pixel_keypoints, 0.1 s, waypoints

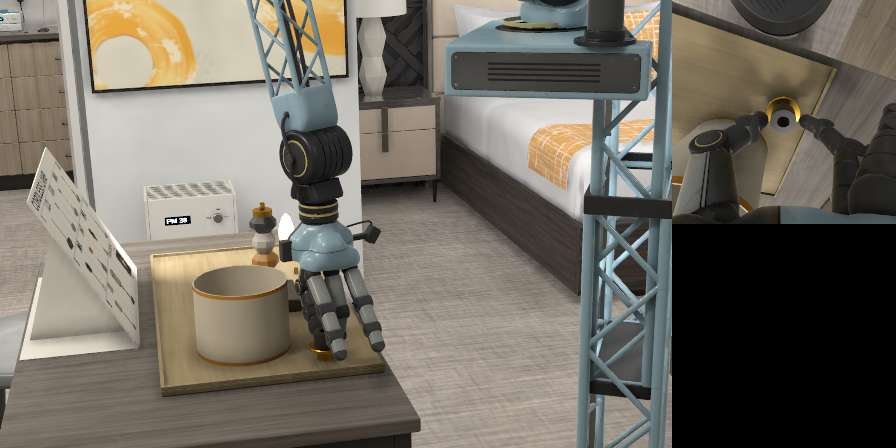R -18 162 1661, 4 96 28, 42 24 -88, 42, tips 0 -34 176, 30 125 157, 0 31 178, -30 125 157. Camera 683, -3 -96 -28

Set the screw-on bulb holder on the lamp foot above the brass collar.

R484543500481644498495661502t500504500i500500501m500496500r500500500
